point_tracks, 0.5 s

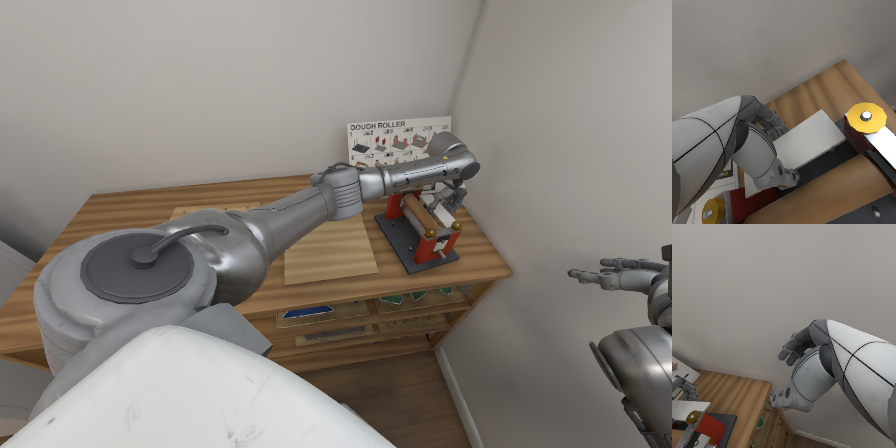R 465 83 440, -11 -3 99, 99 -11 11, 50, tips 13 18 134, 25 84 135, 6 84 136, -11 84 132. L 349 -45 817, -23 72 66, -92 5 -38, 53, tips 13 -14 134, 25 -83 135, 6 -83 135, -12 -83 131. Base. Head 36 47. Camera 688, 0 -68 -73
0: (700.0, 289.7, 0.321)
1: (576.7, 271.8, 0.437)
2: (610.7, 266.9, 0.444)
3: (0.013, 0.018, 0.134)
4: (0.025, 0.084, 0.135)
5: (0.006, 0.084, 0.136)
6: (-0.011, 0.084, 0.132)
10: (460.2, 179.4, 0.739)
11: (431.4, 209.9, 0.803)
12: (448.0, 209.2, 0.831)
13: (0.013, -0.014, 0.134)
14: (0.025, -0.083, 0.135)
15: (0.006, -0.083, 0.135)
16: (-0.012, -0.083, 0.131)
base: (0.000, 0.000, 0.000)
head: (0.630, 0.819)

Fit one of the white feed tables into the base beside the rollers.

0: (700.1, 289.7, 0.321)
1: (576.8, 271.9, 0.437)
2: (610.8, 267.0, 0.444)
4: (0.025, 0.083, 0.136)
10: (458.2, 182.4, 0.745)
11: (431.5, 212.2, 0.813)
12: (444.7, 211.5, 0.835)
13: (0.011, -0.037, 0.130)
14: (0.025, -0.071, 0.133)
15: (0.006, -0.076, 0.134)
16: (-0.011, -0.080, 0.131)
head: (0.628, 0.819)
